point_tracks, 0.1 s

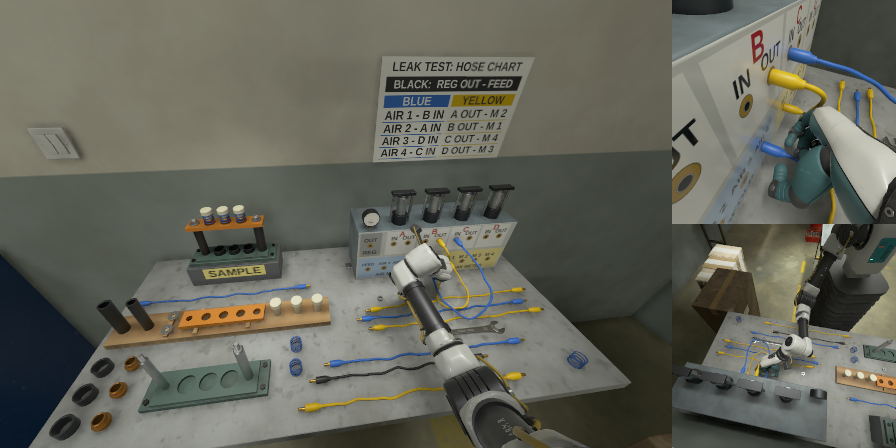R 312 156 839, -10 43 90, 98 -9 15, 14, tips 17 26 106, 17 67 108, 6 43 74, -10 40 66, -21 39 60. Base. Head -22 33. Camera 1498, 0 -83 -56
0: (443.4, 257.9, 0.732)
1: (421.6, 269.2, 0.837)
2: (430.7, 268.0, 0.842)
3: (0.017, 0.026, 0.106)
4: (0.017, 0.067, 0.108)
5: (0.006, 0.043, 0.074)
6: (-0.010, 0.040, 0.066)
7: (-0.021, 0.039, 0.060)
base: (0.000, 0.000, 0.000)
head: (-0.385, 0.578)

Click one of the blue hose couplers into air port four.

0: (444.3, 254.7, 0.696)
1: (420.7, 267.1, 0.800)
2: (431.6, 265.7, 0.806)
3: (0.016, 0.023, 0.106)
4: (0.016, 0.071, 0.107)
